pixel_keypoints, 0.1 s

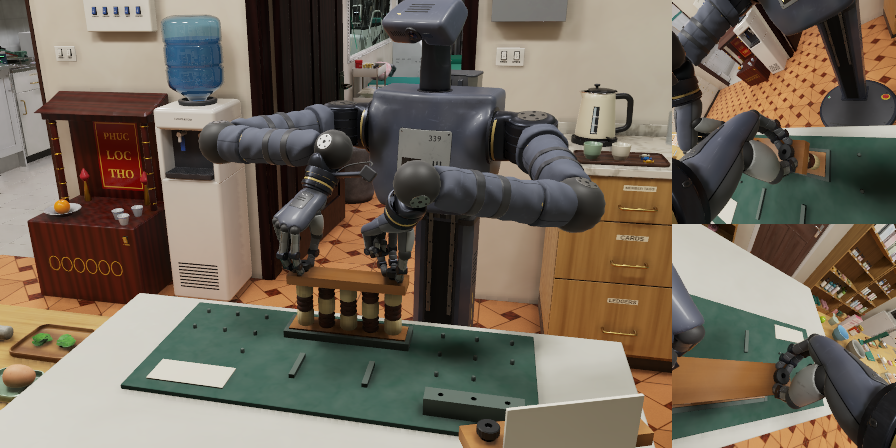R -60 74 1192, 2 94 34, -67 27 -69, 20, tips 14 28 124, 24 64 125, 6 63 125, -10 41 58, -21 40 53. L 103 86 1153, 1 94 35, 35 32 -88, 19, tips 18 -29 124, 24 -63 125, 6 -64 125, -10 -41 57, -21 -40 52. Base. Camera 630, -2 -94 -35

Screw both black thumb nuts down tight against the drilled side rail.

R465467500473552505462566495t501500500i500501500m500501500r500499501l500500501 L557476501565576501547565499t499501500i500499500m500499500r500500501l500501501 B500500500
